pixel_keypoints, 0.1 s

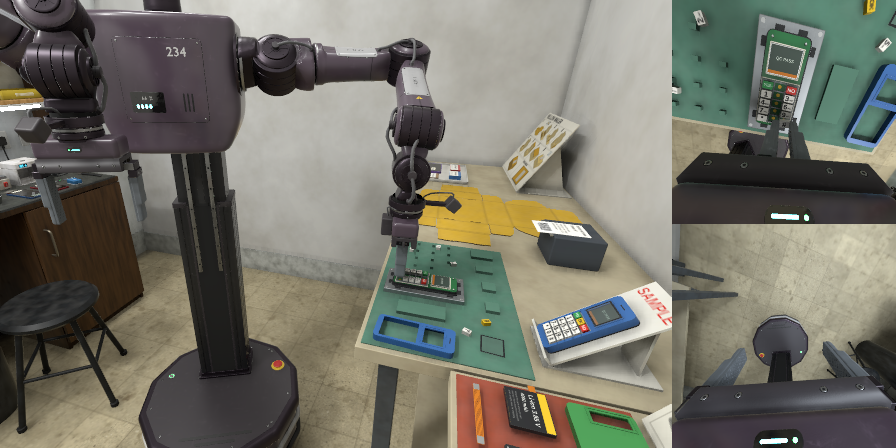R -374 -16 566, -2 92 40, -99 4 -15, 110. L 133 90 740, -2 92 40, -17 39 -91, 13. Base. Camera 1276, 2 -92 -40

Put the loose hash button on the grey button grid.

R245369501309481500220486500 L566484504559568509562558500
